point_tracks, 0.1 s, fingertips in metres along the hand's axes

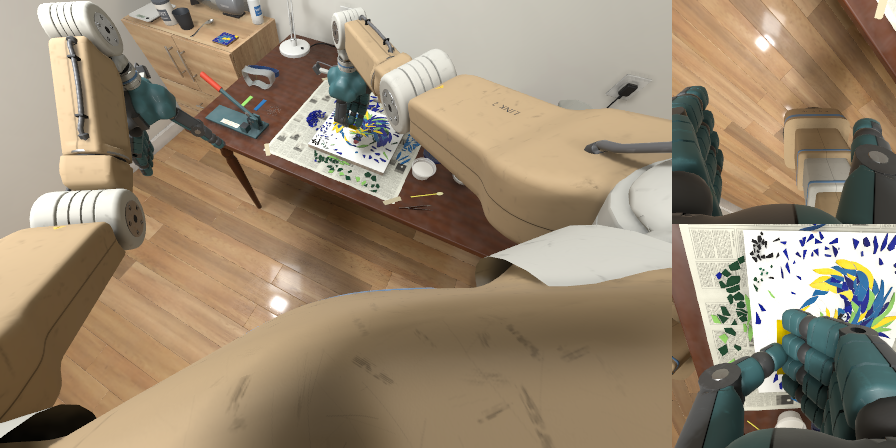R 38 -372 793, 2 40 92, 46 -82 34, 0, tips 0 -9 179, 43 8 183, 14 8 183, -14 8 183, -43 8 183. L -426 -207 616, 0 45 90, 95 -28 14, 156, tips 0 97 180, 43 -93 183, 14 -93 183, -14 -93 183, -43 -93 183. Camera 695, 0 -44 -90
0: (346.7, 85.4, 0.682)
1: (344.5, 119.9, 0.789)
2: (347.0, 116.1, 0.796)
3 thumb: (0.000, -0.009, 0.179)
4 index: (0.043, 0.008, 0.183)
5 middle: (0.014, 0.008, 0.183)
6 ring: (-0.014, 0.008, 0.183)
7 little: (-0.043, 0.008, 0.183)
10: (147.5, 108.2, 0.509)
11: (213.0, 140.5, 0.628)
12: (145.7, 155.1, 0.603)
13 thumb: (0.000, 0.097, 0.180)
14 index: (0.043, -0.093, 0.183)
15 middle: (0.014, -0.093, 0.183)
16 ring: (-0.014, -0.093, 0.183)
17 little: (-0.043, -0.093, 0.183)

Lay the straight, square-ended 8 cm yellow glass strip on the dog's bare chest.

0: (346.2, 93.3, 0.705)
1: (344.2, 125.7, 0.812)
2: (346.6, 122.1, 0.819)
3 thumb: (0.000, 0.015, 0.165)
4 index: (0.043, -0.002, 0.179)
5 middle: (0.014, -0.002, 0.179)
6 ring: (-0.014, -0.002, 0.179)
7 little: (-0.043, -0.002, 0.179)
10: (155.7, 117.7, 0.531)
11: (217.4, 147.1, 0.651)
12: (152.7, 161.5, 0.626)
